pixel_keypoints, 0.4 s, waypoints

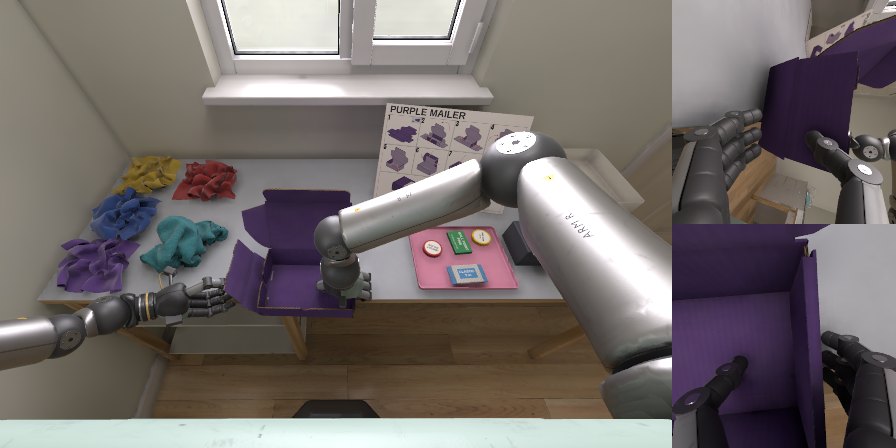R 23 171 749, 7 38 92, 100 -1 -7, 81, tips 0 -51 145, 23 49 147, 0 48 147, -23 49 147. L -266 162 696, 87 -11 48, 31 -64 -71, 49, tips 0 34 145, 23 -33 147, 0 -33 147, -23 -33 147. Base. Head 0 52. Camera 1479, 0 -61 -79

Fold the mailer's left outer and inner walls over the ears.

R505584509488597509529597505t500500501i500500500m500500500r500500500 L350576521406574493402587511t500503500i500500500m500501501r500500501 B500500500 E499499
